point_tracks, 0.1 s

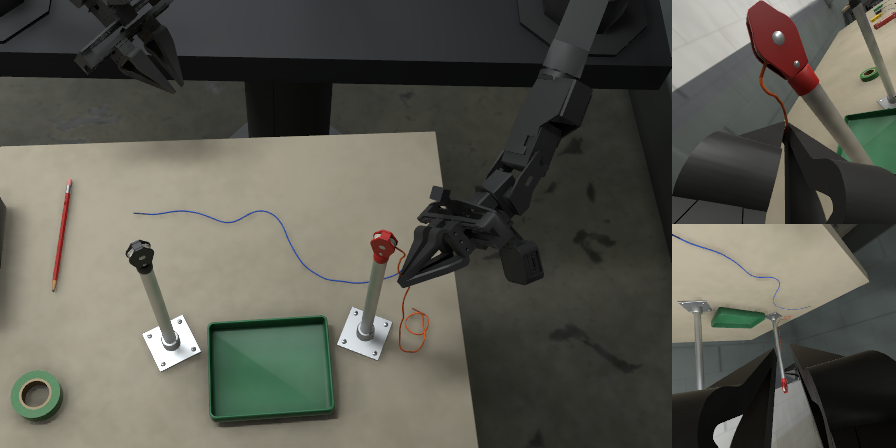R -213 -186 1198, 66 72 21, 61 -67 42, 14. L 82 62 1026, -69 68 -24, -39 -7 92, 2. Camera 1178, 4 -45 -89
0: (107.3, 10.1, 1.173)
1: (163.6, 88.8, 1.191)
2: (181.1, 73.1, 1.205)
10: (478.7, 206.2, 1.054)
11: (404.1, 277.4, 1.036)
12: (412.9, 279.9, 1.016)

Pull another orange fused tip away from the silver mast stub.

0: (107.4, 10.1, 1.173)
1: (163.7, 88.9, 1.191)
2: (181.2, 73.2, 1.205)
10: (478.7, 206.2, 1.054)
11: (404.2, 277.4, 1.035)
12: (412.9, 279.8, 1.016)
